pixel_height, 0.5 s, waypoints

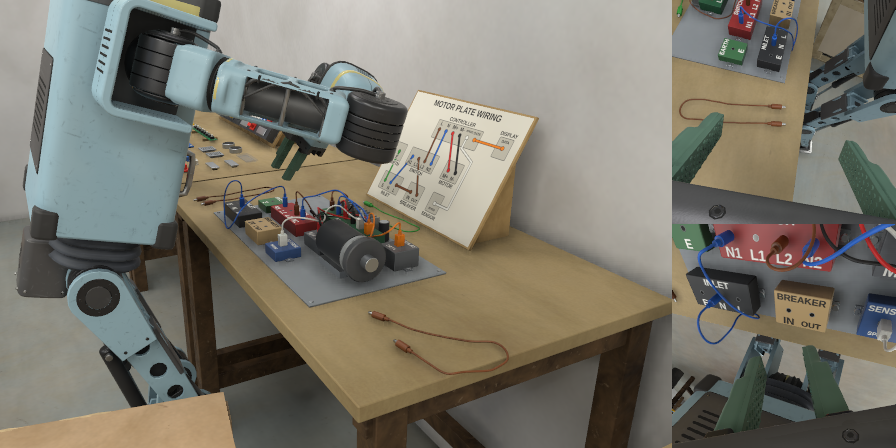R -114 357 1280, -50 86 10, 58 42 -70, 33. L -397 268 1643, 32 71 -62, -88 -1 -47, 99. Base. Camera 518, 0 35 94, 100 0 0

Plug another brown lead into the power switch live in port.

R313187160552457501500 L184098250500500499500 B500500500
